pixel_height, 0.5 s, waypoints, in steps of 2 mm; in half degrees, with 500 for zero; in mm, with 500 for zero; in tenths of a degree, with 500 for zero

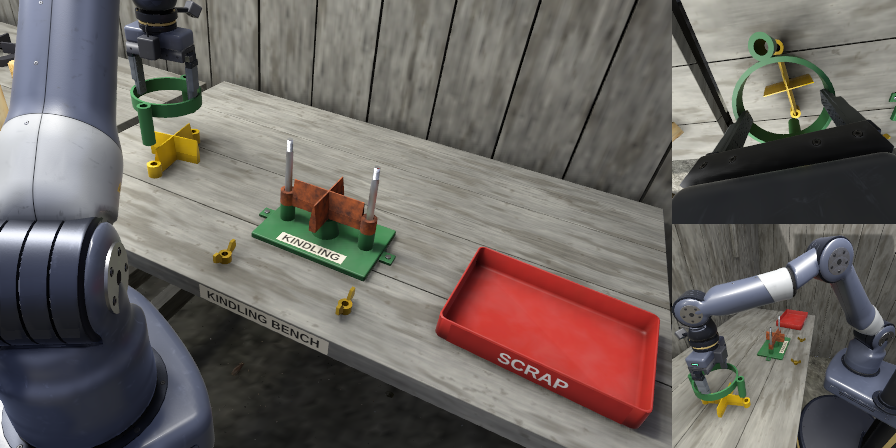R -289 404 920, 0 100 1, 96 0 -28, 100. Base. Camera 1322, 5 60 80, 100 -8 0

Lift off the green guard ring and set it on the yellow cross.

R166100451501501503510 B500500500
